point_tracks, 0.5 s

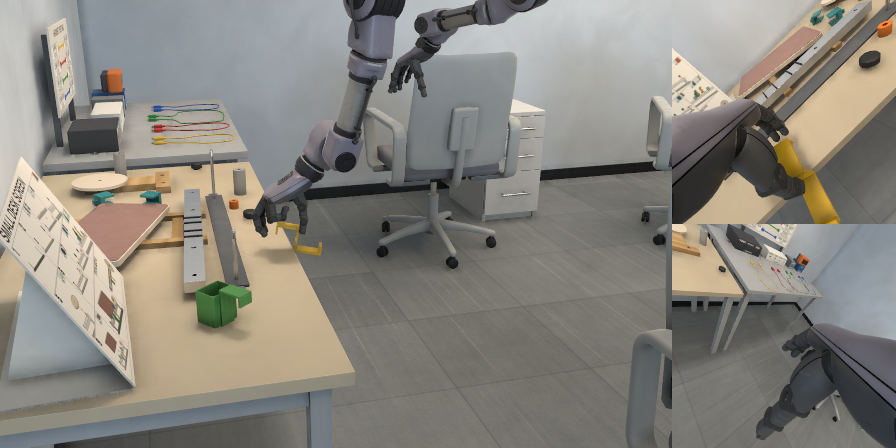R 209 -385 2081, 1 94 34, -69 -24 68, 96, tips 15 -12 123, 26 105 124, 5 106 125, -16 106 122, -40 102 103. L -115 10 1559, 1 94 34, 100 -2 2, 67, tips 15 -5 125, 24 -87 126, 5 -87 126, -11 -40 66, -27 -38 59. Base. Camera 1336, -1 -94 -34
0: (408.2, 47.5, 2.040)
1: (422.7, 92.2, 2.042)
2: (392.2, 87.7, 2.120)
3: (0.015, -0.012, 0.123)
4: (0.026, 0.105, 0.124)
5: (0.005, 0.106, 0.125)
6: (-0.016, 0.106, 0.122)
7: (-0.040, 0.102, 0.103)
10: (279.8, 174.5, 1.518)
11: (302.0, 227.3, 1.560)
12: (262.1, 228.3, 1.558)
13: (0.015, -0.005, 0.125)
14: (0.024, -0.087, 0.126)
15: (0.005, -0.087, 0.126)
16: (-0.011, -0.040, 0.066)
17: (-0.027, -0.038, 0.059)
base: (0.000, 0.000, 0.000)

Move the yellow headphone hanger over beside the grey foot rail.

10: (283.0, 173.7, 1.518)
11: (298.7, 227.4, 1.561)
12: (265.6, 226.5, 1.558)
13: (0.015, -0.013, 0.125)
14: (0.024, -0.080, 0.126)
15: (0.005, -0.077, 0.126)
16: (-0.011, -0.040, 0.065)
